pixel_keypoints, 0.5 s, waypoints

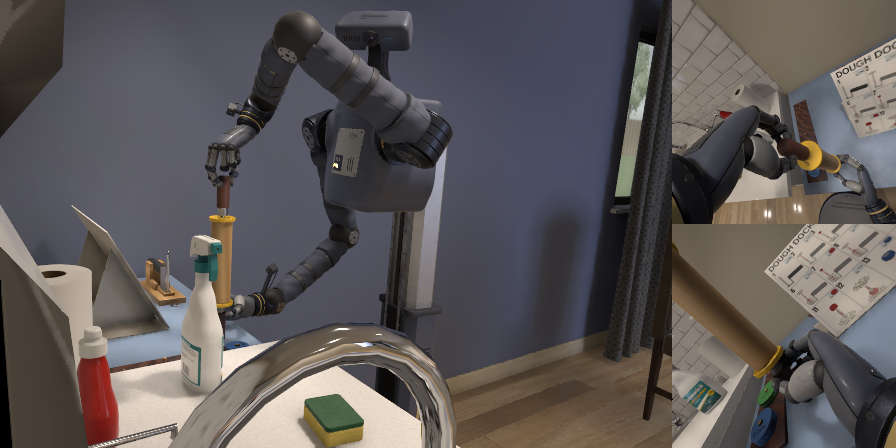R -286 219 1344, -5 19 -98, -97 -22 0, 22, tips 15 28 124, 21 65 126, 6 66 126, -11 64 121, -28 61 109. L -265 -102 1285, -6 98 17, 65 -9 75, 23, tips 16 -27 124, 23 -66 125, 6 -64 126, -10 -40 64, -21 -39 57. Base. Camera 535, 7 -98 -17

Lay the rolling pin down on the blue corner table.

R396609500390636501379632501t501529489i499481493m500493498r500497499 L388359498393436483382435513t499486496i499507498m500508497r500500495l500500497 B500500500
